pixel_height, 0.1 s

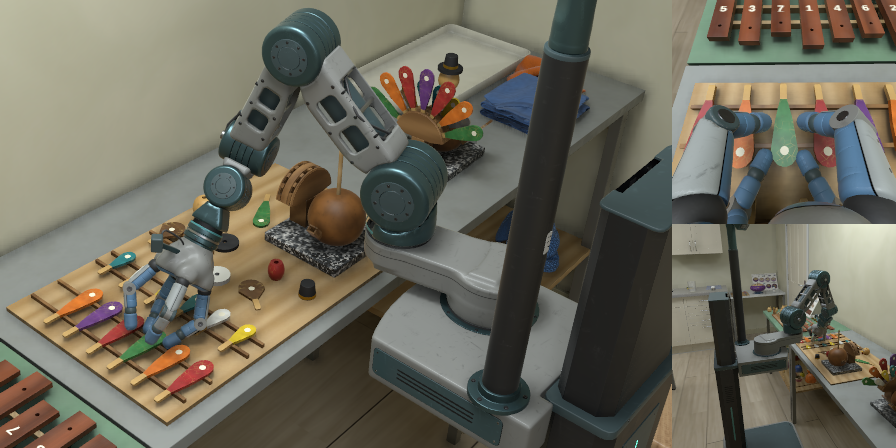R -237 1073 1259, -43 74 -51, -21 47 86, 48, tips 0 -33 158, 34 0 157, 0 34 157, -33 0 158. Base. Camera 1114, 3 56 83, 100 -6 0

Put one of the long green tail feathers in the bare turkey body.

R151329041500500500497t500505500i495500500m500501500r499500500 B500500500
